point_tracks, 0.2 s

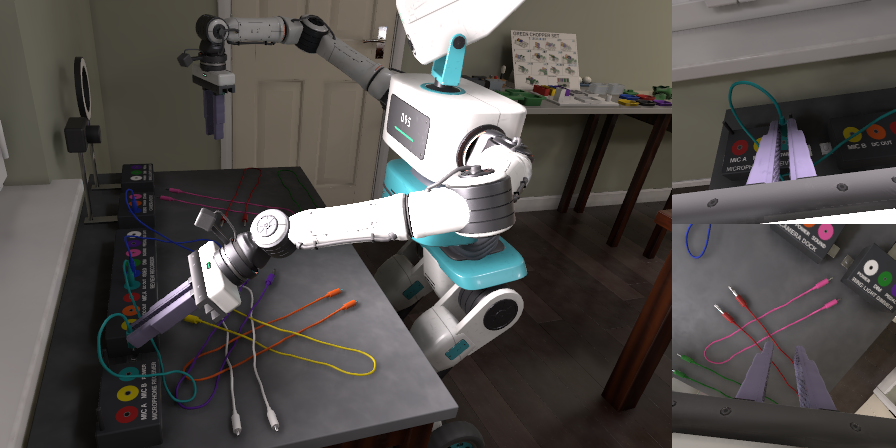R -323 -244 1331, -9 87 48, -68 -40 61, 30. L -300 166 760, -81 59 1, -33 -48 82, 10. Base. Camera 1370, 9 -88 -47
0: (212.5, 85.8, 1.274)
1: (218.7, 134.0, 1.316)
2: (208.7, 128.5, 1.346)
10: (201.1, 286.3, 0.758)
11: (137.2, 326.0, 0.772)
12: (137.4, 339.1, 0.748)
base: (0.000, 0.000, 0.000)

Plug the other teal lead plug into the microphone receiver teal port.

0: (212.5, 86.0, 1.274)
1: (218.7, 134.1, 1.316)
2: (208.7, 128.7, 1.347)
10: (196.8, 304.2, 0.762)
11: (132.3, 344.0, 0.772)
12: (132.0, 353.1, 0.756)
